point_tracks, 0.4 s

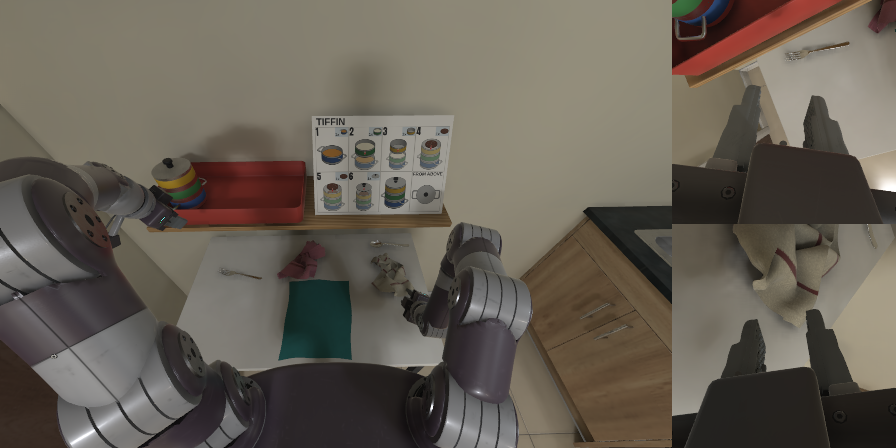R 259 264 900, -2 -4 100, 38 -92 -3, 35. L -408 -16 628, -8 20 98, 80 60 -6, 37. Base. Head 0 48. Camera 950, 0 -67 -74
0: (418.7, 309.2, 0.780)
1: (403.9, 303.5, 0.901)
2: (409.9, 289.4, 0.899)
10: (139.6, 203.2, 0.510)
11: (181.0, 223.4, 0.626)
12: (163.7, 209.7, 0.629)
base: (0.000, 0.000, 0.000)
head: (-0.001, 0.838)

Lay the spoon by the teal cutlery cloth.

0: (415.8, 306.4, 0.790)
1: (402.6, 301.3, 0.911)
2: (407.3, 286.9, 0.909)
10: (139.4, 208.3, 0.515)
11: (180.0, 230.2, 0.627)
12: (169.2, 213.9, 0.636)
